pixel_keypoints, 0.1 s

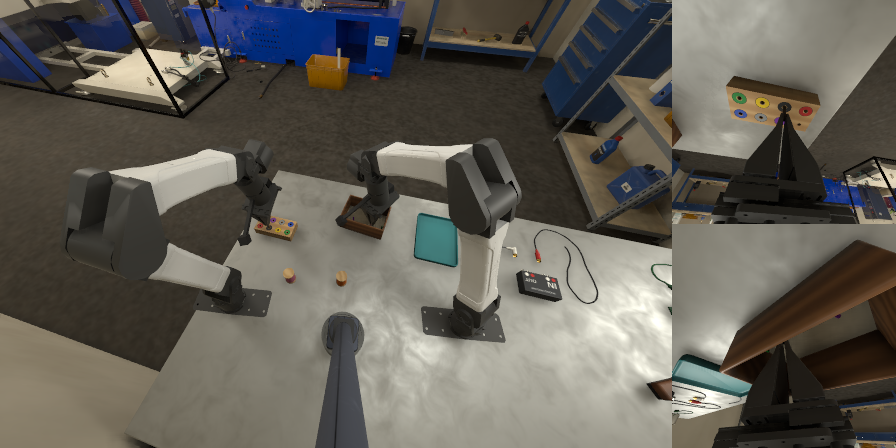R 116 -5 745, 25 46 85, -64 -58 50, 4. L -209 -2 699, 7 36 93, -97 -21 15, 4. Camera 633, 0 -56 -83

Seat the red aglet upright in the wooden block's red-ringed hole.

R530467500537499503533494497 L414472502428497501433498503
